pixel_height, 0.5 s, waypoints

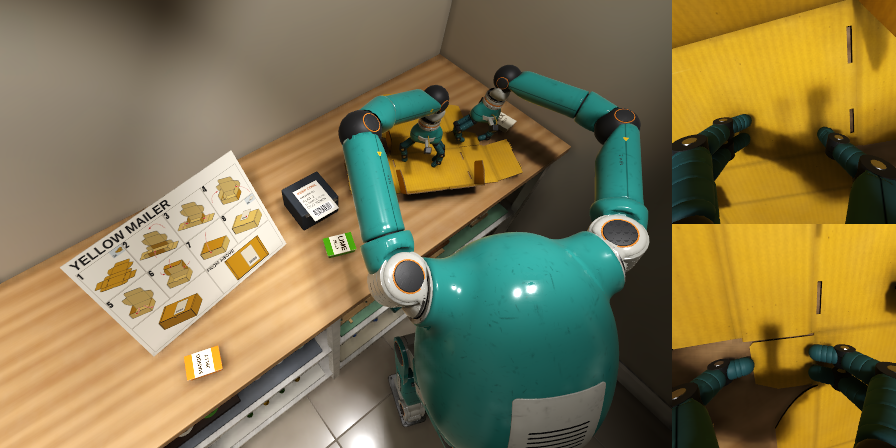R 426 967 928, -19 98 -3, -97 -19 -14, 53, tips 0 -38 131, 12 32 131, -12 32 131. L 257 957 836, 1 100 1, -99 1 13, 73, tips 0 46 146, 12 -43 146, -12 -46 146. Base. Camera 976, 0 85 53, 100 0 0

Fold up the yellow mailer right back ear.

R465131044499500501487t500509499i500500500m500500500 L417162000500500500502t500500500i500491501m500503500 B500500500
